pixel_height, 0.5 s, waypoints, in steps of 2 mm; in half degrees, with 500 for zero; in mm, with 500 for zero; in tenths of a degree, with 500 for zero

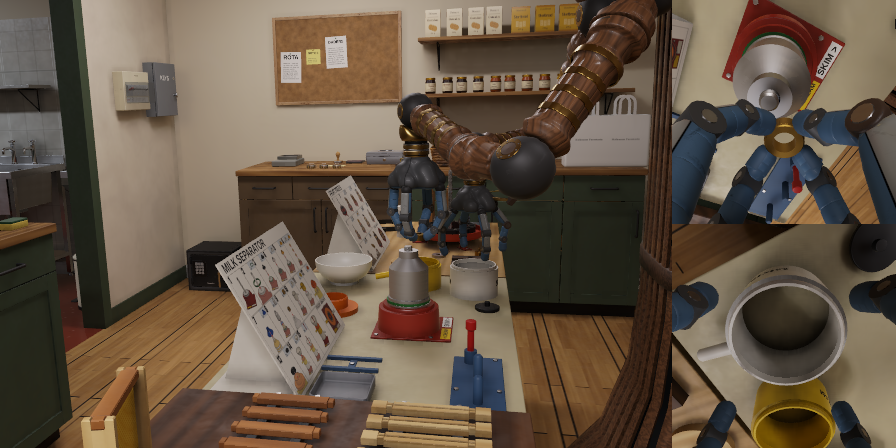R 377 424 1782, 0 100 0, -99 0 -14, 147, tips 0 -83 179, 83 0 179, 0 84 179, -83 0 179. L 182 315 1490, 1 100 -1, 51 0 86, 28, tips 0 24 178, 24 0 177, 0 -24 177, -24 0 177. Base. Camera 1337, -1 19 98, 100 3 0

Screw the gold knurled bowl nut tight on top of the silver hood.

R473247457500500500501t500501500i500500500m500500500r500500500 L407235506500491501485t500487493i480502489m500518489r520500489 B500500500
